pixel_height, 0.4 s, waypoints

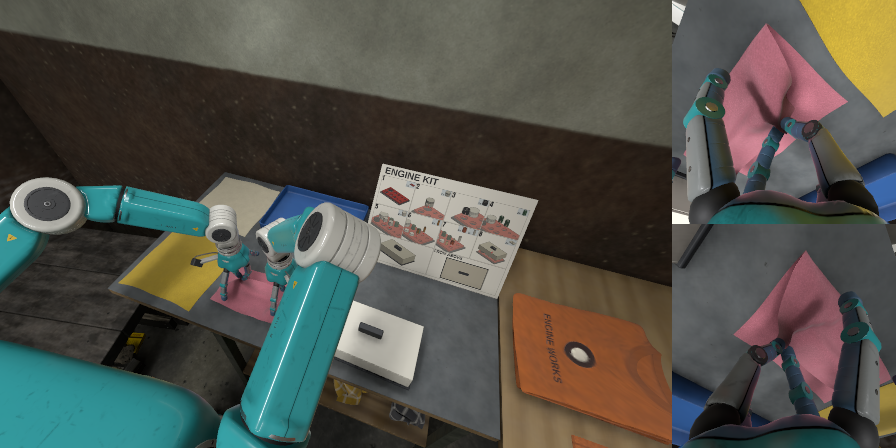R -119 728 447, -1 100 1, -96 -1 28, 0, tips 0 -8 126, 76 0 122, 0 4 127, -82 0 119. L -248 730 486, 1 100 1, -93 0 38, 0, tips 0 5 124, 75 0 122, 0 -8 126, -83 0 119. Base. Camera 782, 2 72 69, 100 -3 0

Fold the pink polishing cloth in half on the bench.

R289283034500500500500t500519489i500500500m500476487r498500498 L246271033500500500501t500487492i501500500m500523485r498500499 B500500500
